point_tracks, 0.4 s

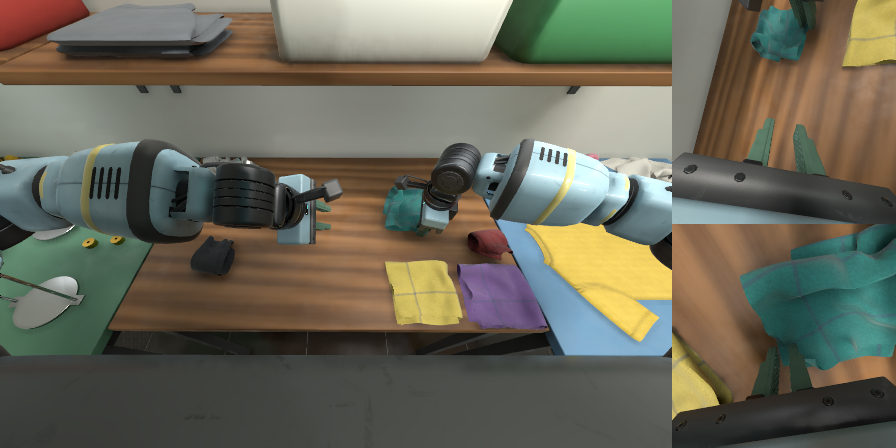R 221 13 582, 2 54 84, 27 -81 51, 13. L -24 -13 464, 42 9 90, 0 100 -10, 26. Base. Head 0 54. Camera 1273, 0 -58 -81
0: (436.9, 198.8, 0.481)
1: (419.6, 233.2, 0.574)
2: (420.5, 222.6, 0.591)
10: (288.0, 208.1, 0.356)
11: (323.2, 227.7, 0.462)
12: (323.4, 205.7, 0.466)
base: (0.000, 0.000, 0.000)
head: (0.002, 0.949)

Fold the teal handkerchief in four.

0: (436.8, 198.5, 0.484)
1: (419.7, 231.7, 0.579)
2: (420.5, 223.4, 0.592)
10: (288.1, 208.0, 0.356)
11: (323.3, 227.6, 0.462)
12: (323.4, 205.6, 0.467)
head: (0.001, 0.948)
